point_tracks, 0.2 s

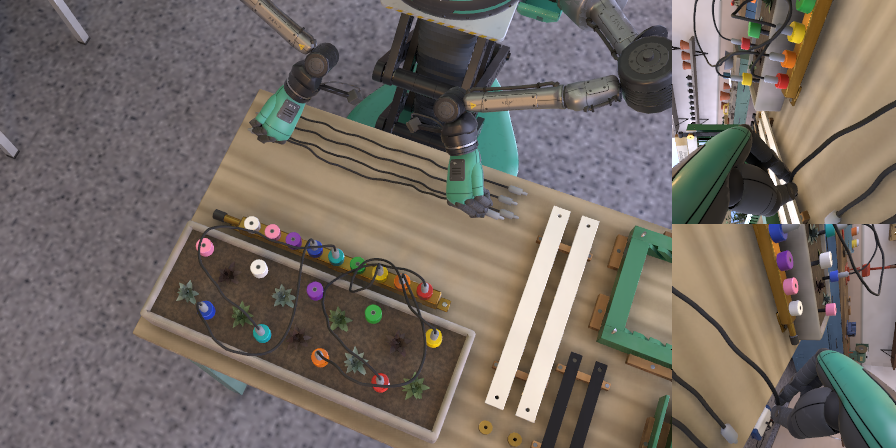R -144 -190 1517, -50 6 87, -31 92 -25, 0, tips 15 40 125, 16 55 127, 7 44 66, -10 42 59, -21 41 54. L 280 -30 1421, 62 48 62, 37 -88 30, 0, tips 15 -38 125, 16 -55 126, 7 -44 66, -10 -42 59, -22 -41 53. Base. Camera 1413, -7 -36 -93
0: (291.2, 119.9, 1.413)
1: (266.8, 126.3, 1.519)
2: (263.5, 134.9, 1.514)
3: (0.015, 0.040, 0.125)
4: (0.016, 0.055, 0.127)
5: (0.007, 0.044, 0.066)
6: (-0.010, 0.042, 0.059)
7: (-0.021, 0.041, 0.054)
10: (447.6, 175.3, 1.347)
11: (482.1, 203.1, 1.424)
12: (478.9, 212.1, 1.418)
13: (0.015, -0.038, 0.125)
14: (0.016, -0.055, 0.126)
15: (0.007, -0.044, 0.066)
16: (-0.010, -0.042, 0.059)
17: (-0.022, -0.041, 0.053)
base: (0.000, 0.000, 0.000)

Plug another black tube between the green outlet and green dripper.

0: (281.7, 114.8, 1.372)
1: (265.5, 124.2, 1.485)
2: (262.6, 133.3, 1.481)
3: (0.016, 0.049, 0.122)
4: (0.018, 0.044, 0.123)
5: (0.007, 0.044, 0.065)
6: (-0.010, 0.042, 0.058)
10: (453.9, 176.6, 1.301)
11: (481.5, 202.9, 1.391)
12: (478.4, 212.3, 1.385)
13: (0.016, -0.046, 0.123)
14: (0.018, -0.043, 0.123)
15: (0.007, -0.044, 0.065)
16: (-0.011, -0.042, 0.059)
17: (-0.021, -0.041, 0.053)
